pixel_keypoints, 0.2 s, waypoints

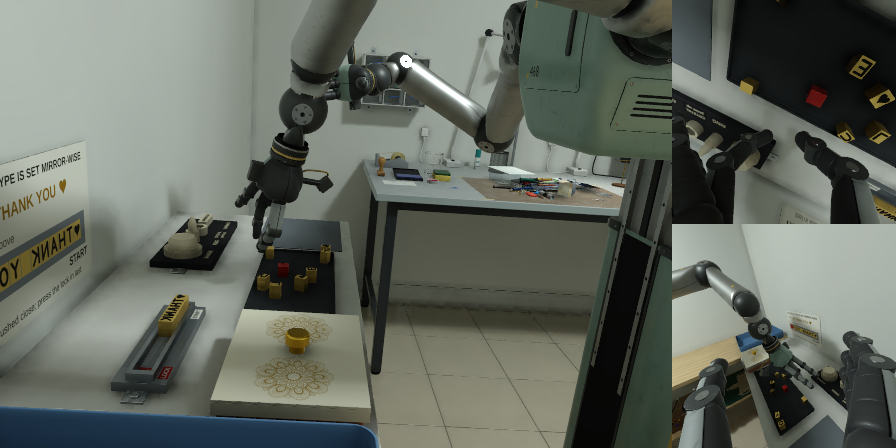R -13 -276 1077, -45 28 -85, -89 -6 45, 126, tips 0 -75 145, 23 74 147, 0 74 147, -23 74 147. L -130 21 929, -34 86 39, 32 49 -81, 25, tips 0 22 145, 23 -102 129, 0 -20 147, -23 -100 131. Base. Camera 1152, 7 -96 -27

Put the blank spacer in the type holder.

R518287499526289499462295499 L464425584439517575441504572t500500500i500500500m500500500r500498498 B500500500
